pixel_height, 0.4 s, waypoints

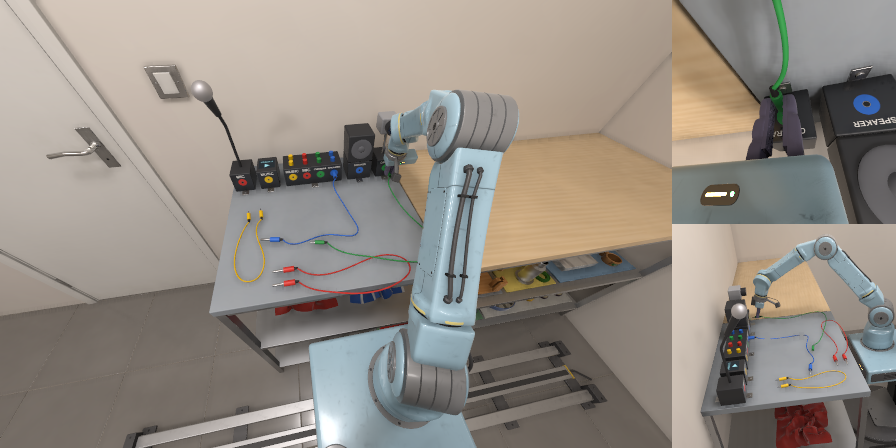R 189 483 681, -4 96 28, -99 0 -16, 11. Camera 535, 0 75 66, 100 0 0

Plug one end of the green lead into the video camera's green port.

R386169052500499500489
